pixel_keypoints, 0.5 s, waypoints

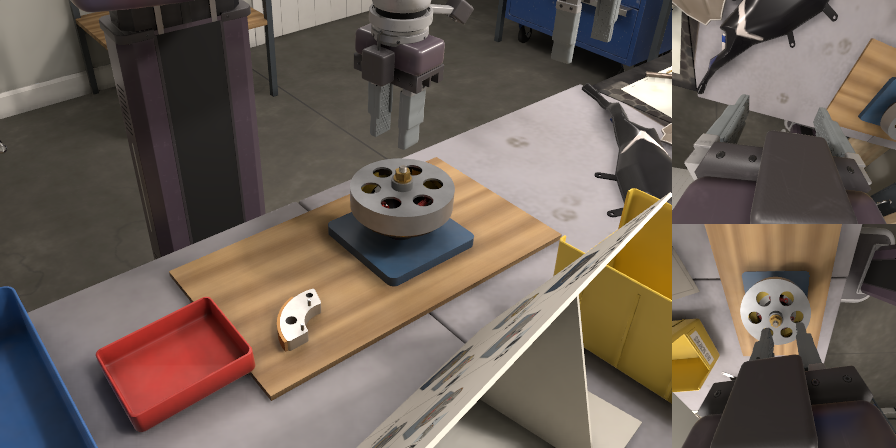R 71 -115 858, 0 79 61, -72 -42 56, 34. L 353 -261 1006, 3 80 60, -73 43 -53, 94. Base. Camera 596, -2 -80 -60

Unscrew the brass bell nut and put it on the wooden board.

R570238507579389503550362508 L760119500722245500765211500 B500500500
